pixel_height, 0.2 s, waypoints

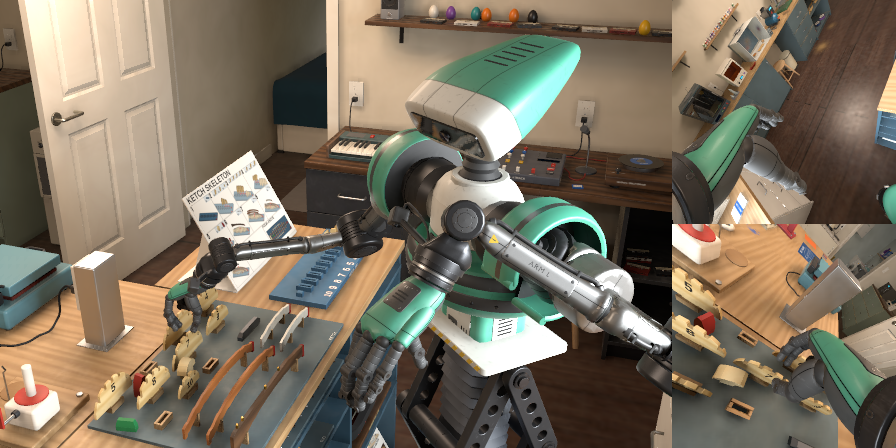R -358 968 1549, 0 100 0, -94 0 34, 27, tips 15 26 124, 24 68 125, 6 68 125, -10 40 66, -21 39 59. L 59 588 819, 1 100 0, 82 -1 57, 96, tips 15 12 123, 21 -106 124, 4 -106 125, -12 -107 122, -28 -104 102. Base. Camera 1074, 0 42 91, 100 1 0

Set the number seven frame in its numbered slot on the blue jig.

R185329096500499500493t500504500i500495500m500496500r500500500l500500500 L384375486 B500500500
